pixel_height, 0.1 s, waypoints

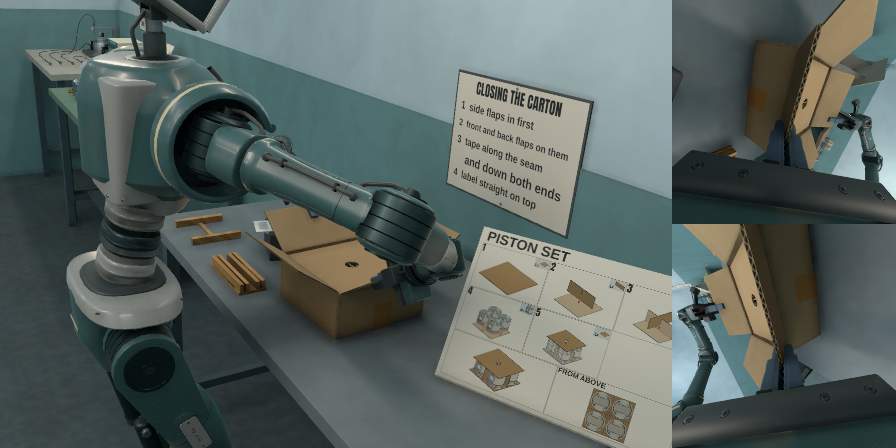R 113 578 1193, -46 57 68, 32 82 -48, 3. L -28 576 1544, 44 58 -68, 32 -81 -48, 3. Base. Camera 733, 2 36 93, 100 -5 0

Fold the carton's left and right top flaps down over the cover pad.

R372286156500500500535 L306217156499500499535 B500500500
